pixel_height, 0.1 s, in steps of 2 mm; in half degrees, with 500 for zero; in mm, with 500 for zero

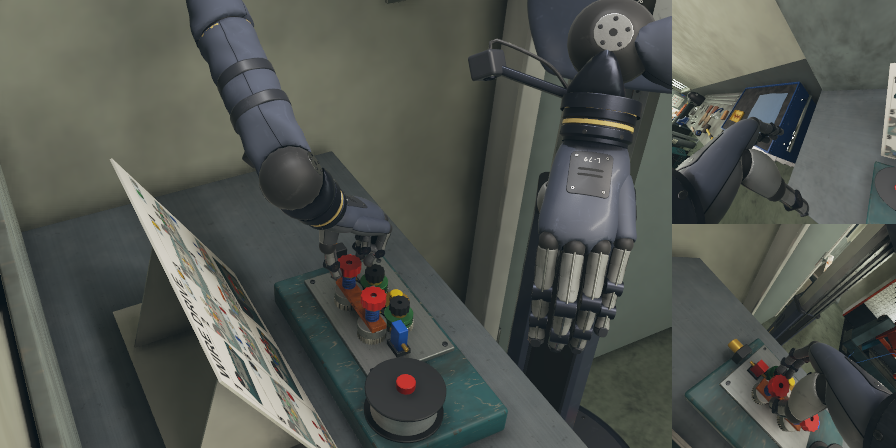R 23 735 844, 1 100 -1, 77 0 64, 36, tips 15 21 125, 24 72 125, 6 71 125, -11 43 56, -22 41 51. L 193 500 539, 0 100 0, 26 0 97, 96, tips 15 12 123, 21 -106 124, 4 -106 125, -13 -107 122, -28 -104 102. Camera 1739, 0 62 78, 100 0 0

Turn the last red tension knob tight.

R350261502500444501501t500500499i500500500m500500500r500499501l501499501 L548288619500500500500
